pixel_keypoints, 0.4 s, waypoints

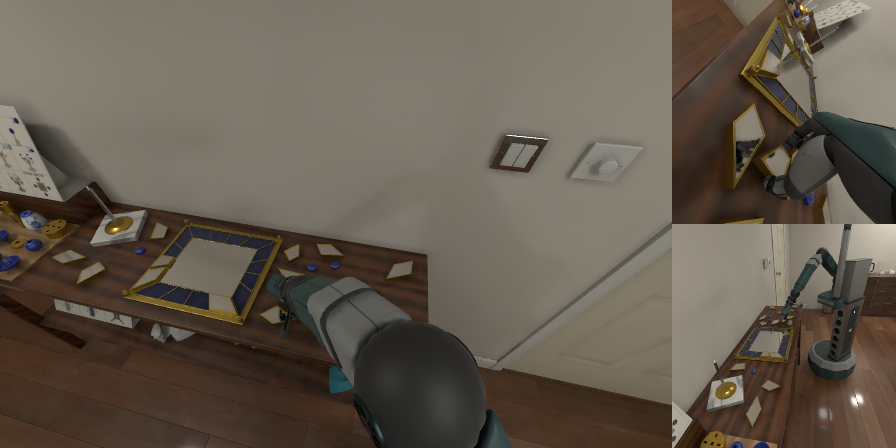R -130 204 767, 19 48 86, -80 -43 42, 26, tips 15 19 124, 15 75 125, 6 45 63. Base. Head 57 46. Camera 1514, 0 -70 -72

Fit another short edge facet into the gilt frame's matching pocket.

R436603494459612511450606499t501510498i501489498m500500500 B500500500 E500500
